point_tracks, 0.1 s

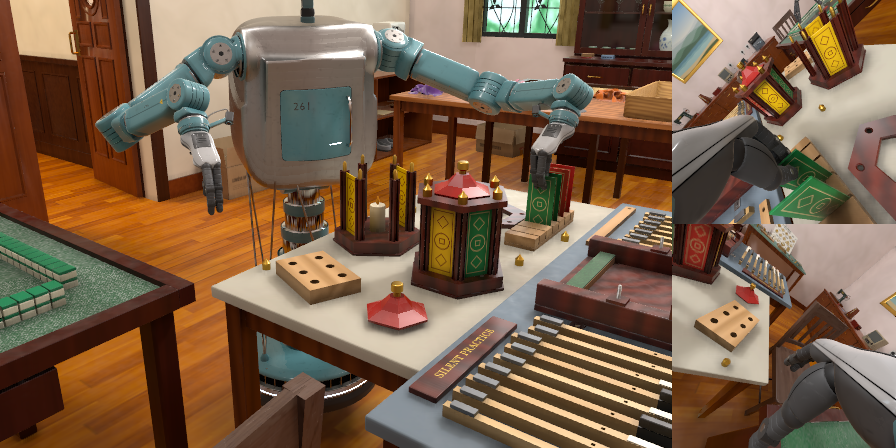R -258 -52 1297, 1 94 34, 35 32 -88, 96, tips 15 -12 123, 21 106 124, 4 106 125. L 474 -96 1454, 1 94 34, 63 -27 73, 0, tips 15 -38 124, 21 -52 125, 4 -52 125. Base. Camera 544, -1 -94 -34
0: (205.8, 140.6, 1.256)
1: (205.6, 190.1, 1.348)
2: (215.5, 206.1, 1.246)
3: (0.015, -0.012, 0.123)
4: (0.021, 0.106, 0.124)
5: (0.004, 0.106, 0.125)
10: (544.9, 130.4, 1.413)
11: (541.4, 180.7, 1.462)
12: (538.0, 182.6, 1.447)
13: (0.015, -0.038, 0.124)
14: (0.021, -0.052, 0.125)
15: (0.004, -0.052, 0.125)
base: (0.000, 0.000, 0.000)

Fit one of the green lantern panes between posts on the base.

0: (205.9, 140.8, 1.256)
1: (205.7, 190.2, 1.348)
2: (215.6, 206.3, 1.246)
10: (545.5, 124.6, 1.409)
11: (542.0, 175.3, 1.457)
12: (538.6, 177.2, 1.443)
13: (0.016, -0.047, 0.122)
14: (0.021, -0.046, 0.124)
15: (0.004, -0.047, 0.124)
